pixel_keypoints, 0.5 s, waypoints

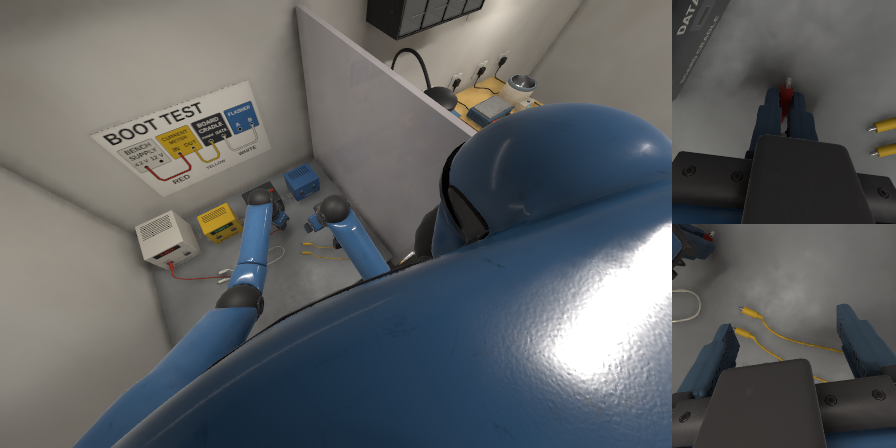R -54 -8 778, -23 12 97, 83 -49 26, 94. L -220 7 903, 5 35 93, 88 42 -21, 11. Base. Camera 839, 0 -46 -89

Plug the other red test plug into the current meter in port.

R490487499 L433495346448511372444508369 B500500500
